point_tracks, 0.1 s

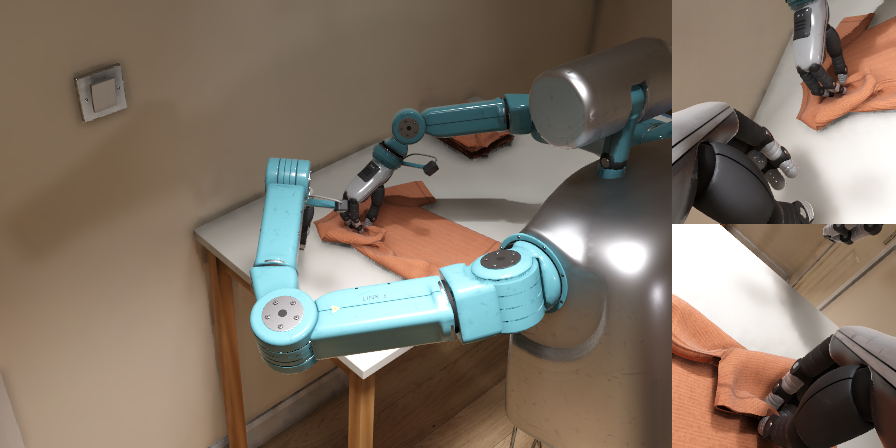R 53 2 1781, -3 81 59, -86 28 -42, 3, tips 16 36 125, 21 55 126, 4 53 126. L -61 22 1584, 0 80 61, 0 61 -80, 23, tips 15 -28 124, 21 -66 125, 4 -66 125. Base. Camera 1097, 0 -80 -60
0: (364.2, 174.4, 1.711)
1: (366.1, 222.6, 1.786)
2: (356.4, 225.8, 1.776)
3: (0.016, 0.036, 0.125)
4: (0.021, 0.055, 0.126)
5: (0.004, 0.053, 0.126)
10: (299.8, 180.2, 1.511)
11: (300.8, 242.5, 1.567)
12: (301.5, 227.9, 1.601)
13: (0.015, -0.028, 0.124)
14: (0.021, -0.066, 0.125)
15: (0.004, -0.066, 0.125)
base: (0.000, 0.000, 0.000)

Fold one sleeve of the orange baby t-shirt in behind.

0: (363.8, 174.6, 1.710)
1: (365.0, 223.0, 1.785)
2: (356.6, 225.7, 1.777)
3: (0.015, 0.041, 0.125)
4: (0.021, 0.049, 0.125)
5: (0.004, 0.047, 0.125)
10: (299.8, 180.3, 1.511)
11: (300.8, 242.7, 1.567)
12: (301.5, 228.0, 1.601)
